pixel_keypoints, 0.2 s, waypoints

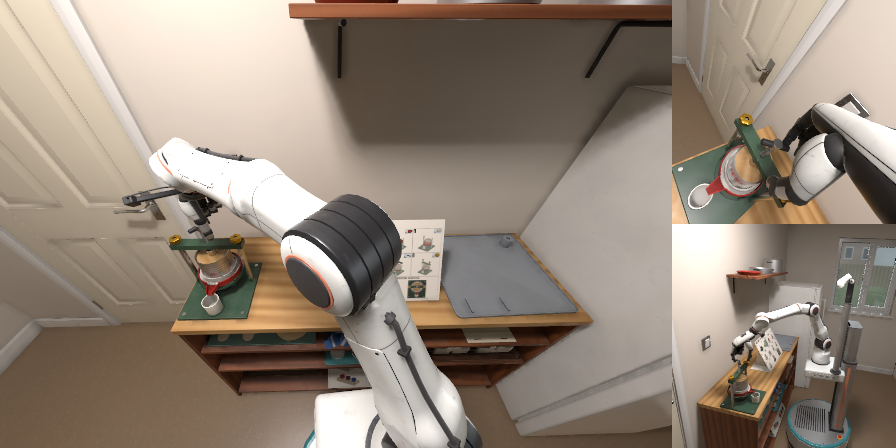R -397 8 714, 0 75 66, -53 -56 64, 41, tips 22 25 176, 21 112 178, 9 62 105, -14 57 94, -30 55 84. Base. Camera 774, 0 -76 -65

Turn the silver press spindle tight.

R357453498373509504371496492t500501500i500493500m500500499r500500500l500500499 B500500500
